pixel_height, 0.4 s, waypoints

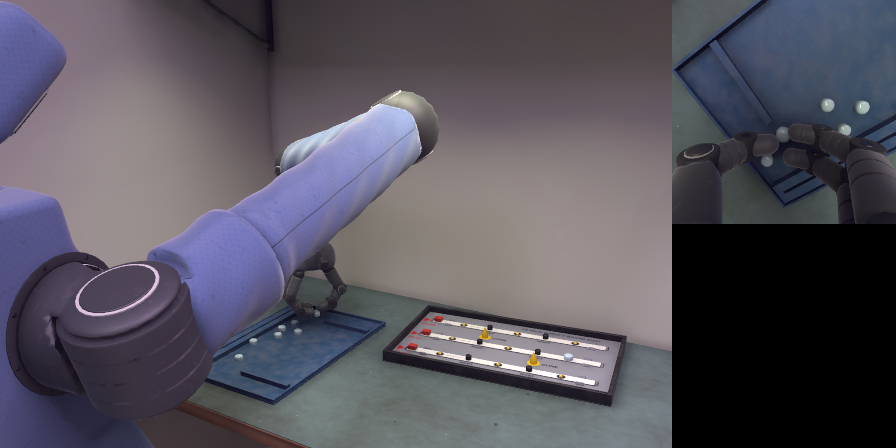R -70 605 1465, 1 100 -1, -94 0 -33, 7, tips 0 -18 159, 15 14 161, -15 10 159. Base. Camera 635, -1 26 97, 100 3 0

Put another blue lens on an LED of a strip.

R343303060500500500493t500502499i500496498m500500500 B500500500
